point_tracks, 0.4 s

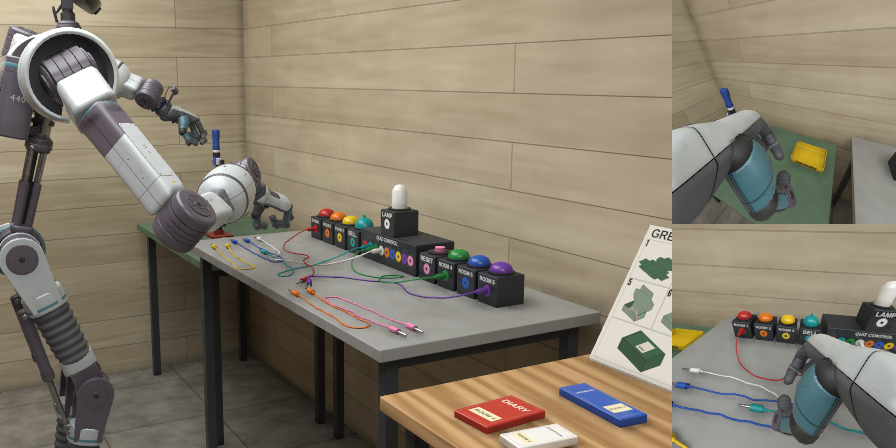R -198 16 2577, -17 79 59, 94 -6 34, 9, tips 25 37 133, 26 78 135, 9 55 92. L -488 -279 3029, 44 90 -2, -39 17 -91, 10, tips 25 -36 133, 26 -80 136, 8 -54 93. Base. Camera 553, -1 -98 -17
0: (274.8, 196.3, 2.507)
1: (265.2, 228.6, 2.572)
2: (274.5, 228.0, 2.582)
3: (0.025, 0.037, 0.133)
4: (0.026, 0.078, 0.135)
5: (0.009, 0.055, 0.092)
10: (183.8, 114.7, 3.031)
11: (196.1, 145.2, 3.015)
12: (200.6, 144.4, 3.043)
13: (0.025, -0.036, 0.133)
14: (0.026, -0.080, 0.136)
15: (0.008, -0.054, 0.093)
base: (0.000, 0.000, 0.000)

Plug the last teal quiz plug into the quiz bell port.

0: (269.4, 211.7, 2.561)
1: (259.9, 242.7, 2.626)
2: (267.7, 242.4, 2.635)
3: (0.024, 0.040, 0.133)
4: (0.026, 0.075, 0.134)
5: (0.009, 0.055, 0.093)
10: (183.8, 114.9, 3.032)
11: (196.1, 145.3, 3.016)
12: (200.6, 144.6, 3.044)
13: (0.024, -0.036, 0.133)
14: (0.025, -0.080, 0.136)
